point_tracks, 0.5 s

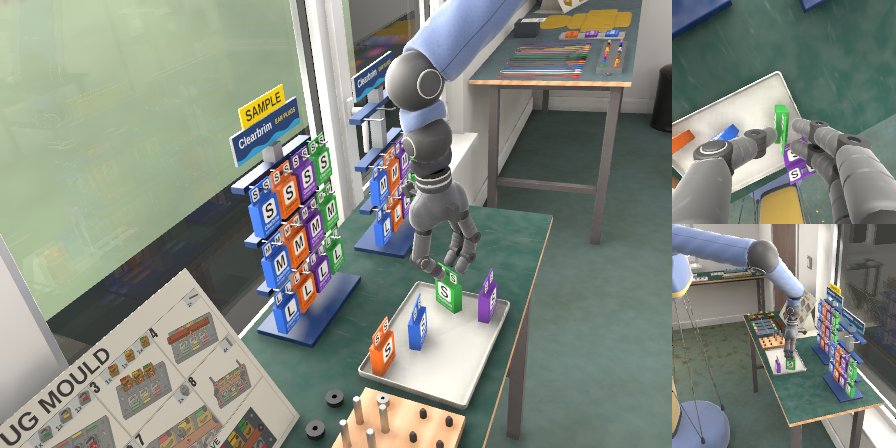R 206 77 999, 23 81 54, 83 -45 33, 17, tips 0 -20 177, 15 19 178, -15 19 178. Base. Camera 692, -13 -86 -50
0: (437.8, 211.5, 0.934)
1: (438.3, 269.2, 0.993)
2: (453.3, 259.7, 1.005)
3: (0.000, -0.020, 0.177)
4: (0.015, 0.019, 0.178)
5: (-0.015, 0.019, 0.178)
base: (0.000, 0.000, 0.000)

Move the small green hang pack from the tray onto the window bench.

0: (438.1, 215.0, 0.937)
1: (439.9, 271.5, 0.997)
2: (452.1, 263.8, 1.007)
3: (0.000, -0.016, 0.177)
4: (0.015, 0.015, 0.178)
5: (-0.015, 0.016, 0.178)
